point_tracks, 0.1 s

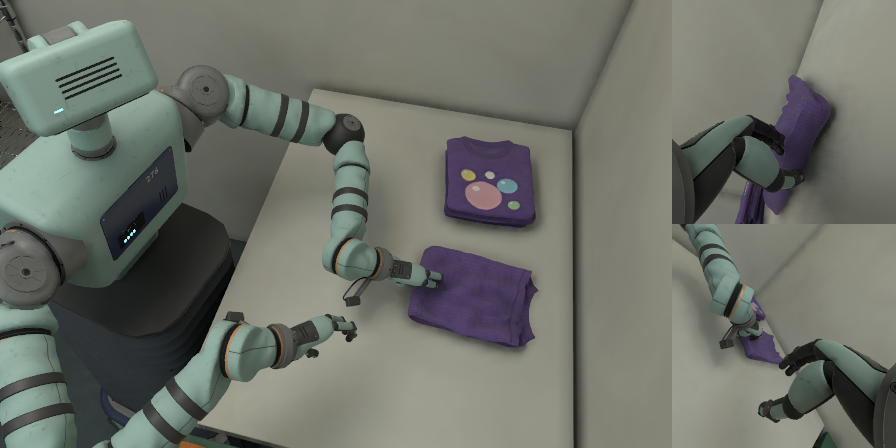R -10 197 948, 31 46 83, 85 -53 -2, 49, tips 13 9 105, 18 70 105, 3 70 105. L 177 122 1173, 42 27 87, -90 0 43, 31, tips 13 -19 104, 17 -61 105, 4 -64 105. Base. Camera 1018, 0 -62 -79
0: (303.3, 318.6, 0.848)
1: (311.4, 352.7, 0.949)
2: (346.5, 330.8, 0.948)
3: (0.013, 0.009, 0.105)
4: (0.018, 0.070, 0.105)
5: (0.003, 0.070, 0.105)
10: (403.1, 270.6, 1.069)
11: (409.5, 281.8, 1.184)
12: (433.6, 283.0, 1.162)
13: (0.013, -0.019, 0.104)
14: (0.017, -0.061, 0.105)
15: (0.004, -0.064, 0.105)
base: (0.000, 0.000, 0.000)

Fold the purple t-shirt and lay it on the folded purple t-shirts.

0: (303.4, 318.7, 0.848)
1: (311.3, 352.8, 0.949)
2: (346.5, 330.9, 0.948)
5: (0.003, 0.071, 0.105)
10: (403.4, 271.1, 1.069)
11: (410.3, 282.2, 1.184)
12: (434.2, 283.3, 1.162)
14: (0.017, -0.060, 0.105)
15: (0.004, -0.063, 0.106)
